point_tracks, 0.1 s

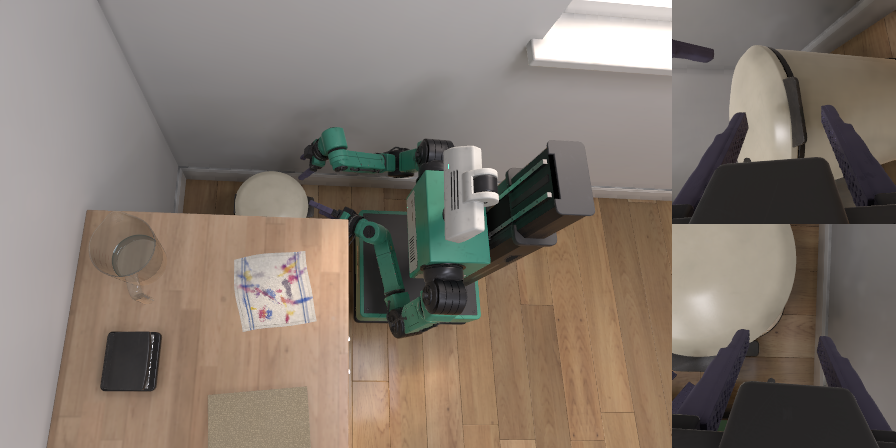R -110 -189 1625, -46 25 85, 6 -95 31, 62. L -61 -54 1647, -78 -36 51, 40 34 85, 67. Camera 1933, 10 -30 -95
0: (317.4, 152.9, 1.523)
1: (300.9, 177.5, 1.612)
2: (303.0, 155.0, 1.638)
10: (345.1, 219.9, 1.586)
11: (322.3, 211.7, 1.684)
12: (311.3, 202.2, 1.610)

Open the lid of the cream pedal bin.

0: (317.5, 152.9, 1.523)
1: (300.9, 177.6, 1.613)
2: (303.0, 155.1, 1.638)
10: (338.3, 218.5, 1.595)
11: (316.3, 210.4, 1.694)
12: (304.9, 200.7, 1.620)
